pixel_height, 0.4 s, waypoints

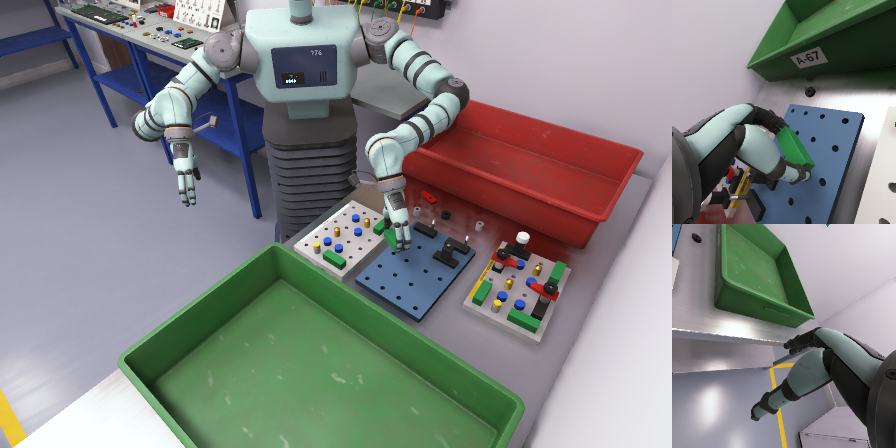R -361 591 791, 1 100 0, 8 0 -100, 81, tips 13 -10 103, 18 89 104, 3 90 105. L 120 677 695, 1 100 0, -36 1 93, 57, tips 14 -3 105, 20 -73 106, 5 -73 105. Base. Camera 783, -2 67 74, 100 3 0

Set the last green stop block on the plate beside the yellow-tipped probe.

R193188192t500500500 L353226107501557501485t501484500i500508500m500508499 B500500500
